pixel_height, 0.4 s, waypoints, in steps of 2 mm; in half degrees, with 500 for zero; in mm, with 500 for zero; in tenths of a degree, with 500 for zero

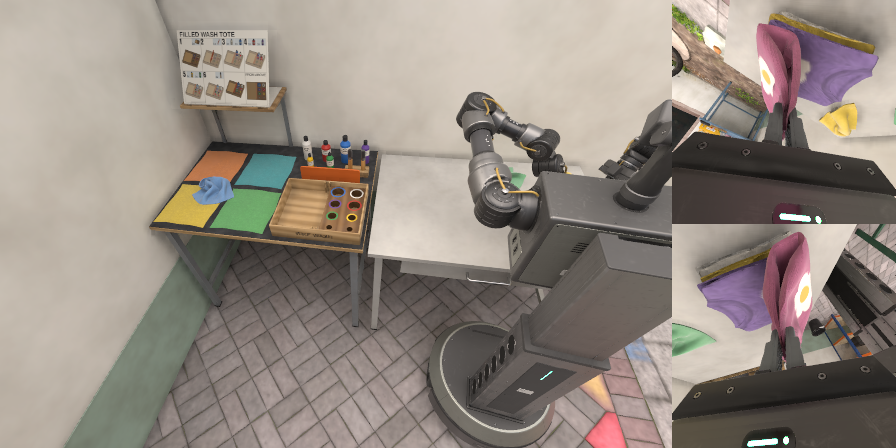R 915 871 879, -53 80 -27, 19 -20 -96, 7. L 782 872 845, 59 80 -5, -19 20 96, 6. Base. Camera 1855, -4 74 67, 100 6 0

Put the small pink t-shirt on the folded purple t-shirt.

R575195460472499494497 L544203459472499495498 B500500500
